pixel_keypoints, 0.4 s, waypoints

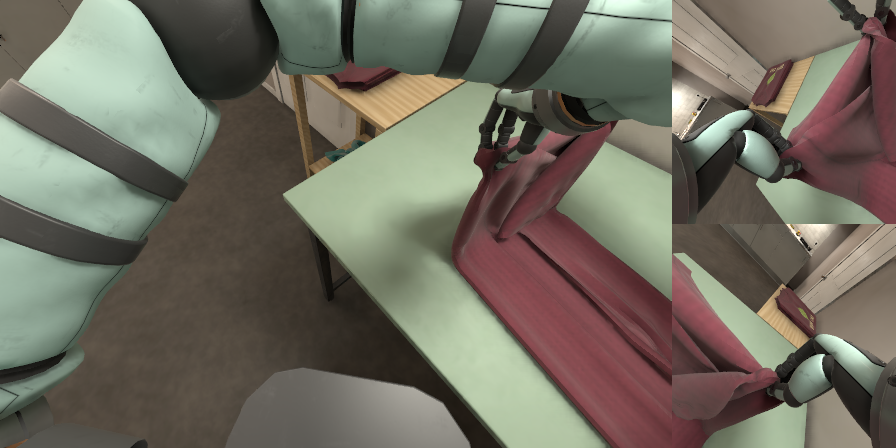R 392 -180 395, 4 53 85, -47 -74 48, 2, tips 13 22 104, 18 36 103, 4 37 105. L 205 -91 347, 3 52 85, 17 84 -52, 0, tips 13 -23 104, 17 -36 103, 4 -36 104. Base. Camera 475, -3 -52 -85

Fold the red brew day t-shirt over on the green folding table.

R857167480774323489763313483t503531487i497482489m501491494 L726249476664403488657390481t503470487i497518488m501508494 B429446501
